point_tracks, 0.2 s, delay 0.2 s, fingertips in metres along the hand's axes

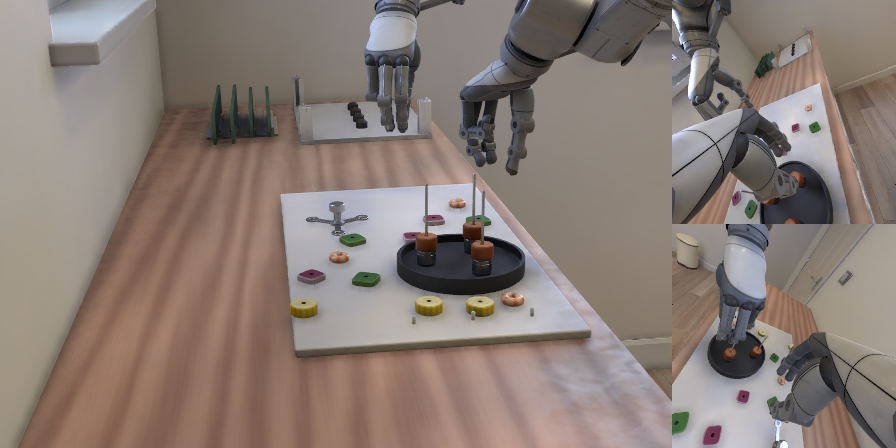R 92 -153 1316, 4 95 32, -28 32 -91, 39, tips 14 23 134, 26 78 136, 7 78 135, -11 43 71. L 217 -87 1225, 3 95 32, 51 26 -82, 39, tips 14 -23 135, 26 -78 135, 7 -79 135, -11 -43 72. Base. Camera 473, -3 -95 -32
0: (397.7, 30.6, 1.278)
1: (403.7, 111.7, 1.343)
2: (394.6, 120.4, 1.290)
3 thumb: (0.014, 0.023, 0.134)
4 index: (0.026, 0.078, 0.136)
5 middle: (0.007, 0.078, 0.135)
6 ring: (-0.011, 0.043, 0.071)
10: (500.4, 66.8, 1.187)
11: (513.2, 161.9, 1.201)
12: (484.2, 153.1, 1.249)
13 thumb: (0.014, -0.023, 0.135)
14 index: (0.026, -0.078, 0.135)
15 middle: (0.007, -0.079, 0.135)
16 ring: (-0.011, -0.043, 0.072)
base: (0.000, 0.000, 0.000)

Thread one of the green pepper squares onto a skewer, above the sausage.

0: (395.8, 30.5, 1.283)
1: (400.9, 111.2, 1.348)
2: (392.7, 119.9, 1.294)
5 middle: (0.007, 0.078, 0.136)
6 ring: (-0.011, 0.043, 0.072)
10: (487.3, 91.8, 1.287)
11: (496.9, 179.8, 1.300)
12: (474.6, 169.9, 1.351)
